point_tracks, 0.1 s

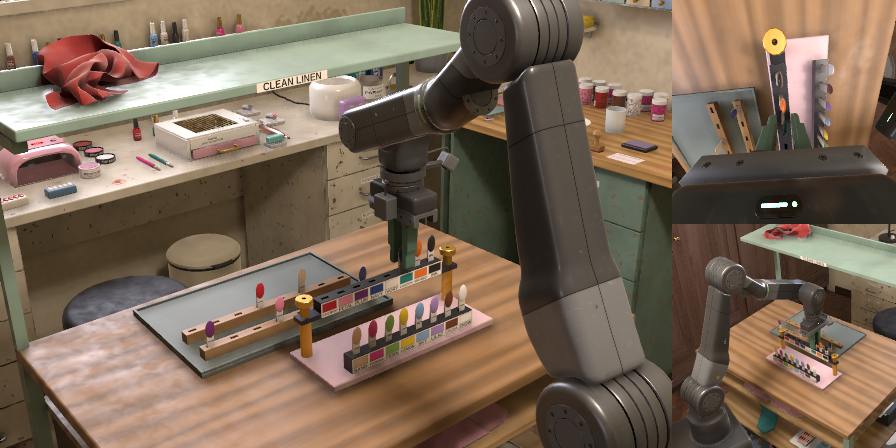R 106 52 1353, 3 92 39, 58 30 -76, 19. Base. Camera 706, -3 -92 -39
0: (401.7, 185.2, 1.306)
1: (393.8, 251.9, 1.368)
2: (409.5, 260.1, 1.338)
base: (0.000, 0.000, 0.000)

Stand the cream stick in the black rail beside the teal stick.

0: (401.2, 166.8, 1.295)
1: (393.1, 234.8, 1.357)
2: (409.0, 242.8, 1.327)
